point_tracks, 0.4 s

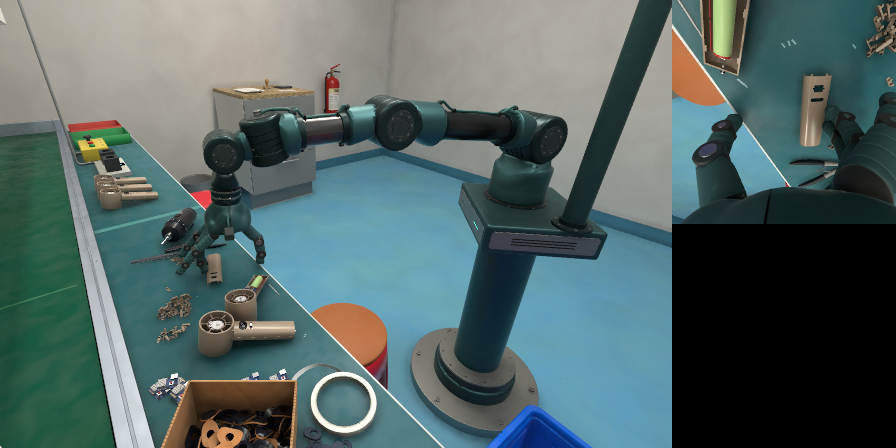R -234 82 756, -7 89 44, -95 8 -32, 102, tips 0 -63 145, 35 102 129, 12 57 146, -12 58 146, -35 102 129. Camera 446, 1 -89 -46
0: (226.7, 210.6, 0.703)
1: (258.2, 256.3, 0.775)
2: (201.5, 262.6, 0.737)
3: (0.000, -0.063, 0.145)
4: (0.035, 0.102, 0.129)
5: (0.012, 0.057, 0.146)
6: (-0.012, 0.058, 0.146)
7: (-0.035, 0.102, 0.129)

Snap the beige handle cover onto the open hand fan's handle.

0: (228.7, 210.1, 0.702)
1: (260.4, 255.5, 0.772)
2: (207.0, 262.0, 0.740)
3: (0.000, -0.051, 0.145)
5: (0.012, 0.062, 0.146)
6: (-0.012, 0.062, 0.146)
